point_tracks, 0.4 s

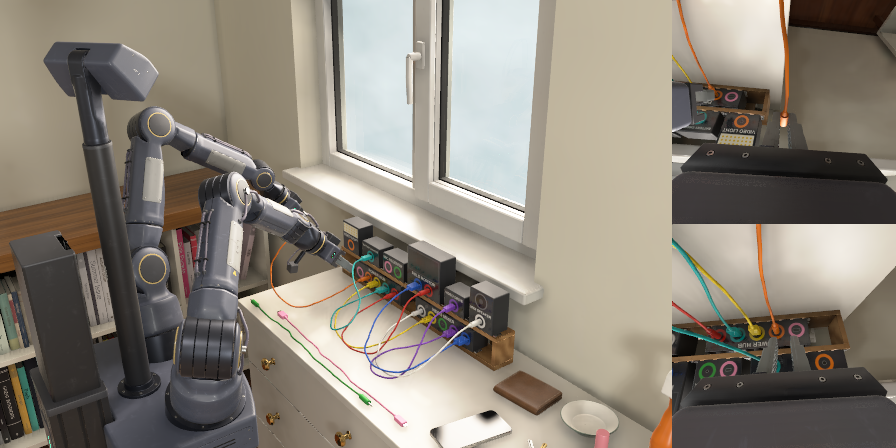R 29 113 1902, 62 48 62, -54 -31 78, 18. L -92 14 1983, 49 64 59, -54 -30 78, 10. Base. Camera 927, -4 -92 -39
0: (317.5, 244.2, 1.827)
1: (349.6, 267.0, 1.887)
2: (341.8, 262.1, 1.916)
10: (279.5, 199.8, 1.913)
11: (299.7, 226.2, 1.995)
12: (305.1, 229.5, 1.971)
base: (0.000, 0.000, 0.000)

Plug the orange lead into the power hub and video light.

0: (311.3, 230.2, 1.769)
1: (345.3, 257.8, 1.816)
2: (339.0, 251.7, 1.850)
10: (283.5, 201.6, 1.898)
11: (304.6, 228.7, 1.976)
12: (308.3, 230.9, 1.961)
